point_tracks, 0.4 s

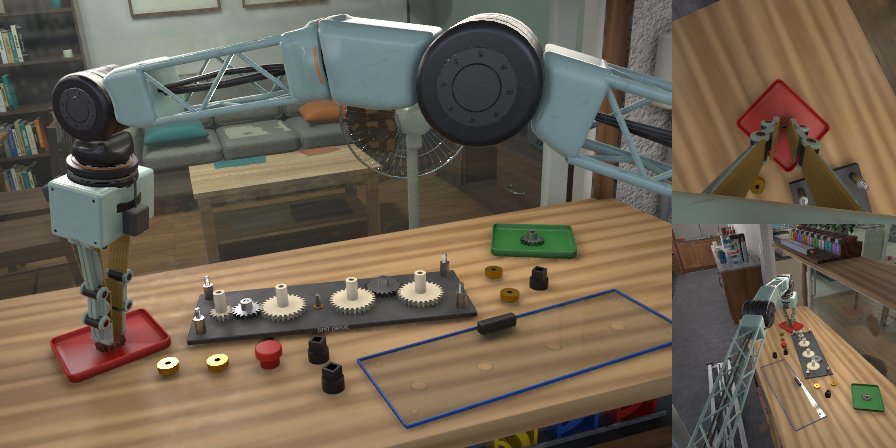R -340 149 935, -13 90 43, 33 -37 87, 18. Base. Camera 495, -7 -93 -36
0: (105.1, 252.4, 0.884)
1: (99.3, 329.2, 0.919)
2: (115.7, 316.4, 0.952)
base: (0.000, 0.000, 0.000)

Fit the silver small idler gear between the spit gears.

0: (104.5, 253.3, 0.884)
1: (95.2, 332.9, 0.912)
2: (118.4, 314.7, 0.959)
